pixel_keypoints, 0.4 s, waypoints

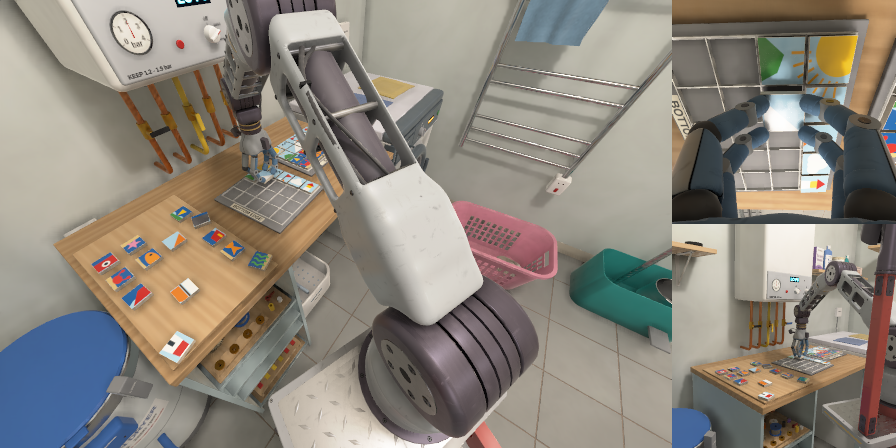R -241 -171 809, 1 66 75, 51 -65 56, 28, tips 18 -21 146, 18 23 146, -18 23 147, -18 -25 146. Base. Camera 1345, 0 -66 -75

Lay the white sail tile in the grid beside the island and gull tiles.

R419381516424432519431424509t500512496i500485495m500482494r500516495 B500500500
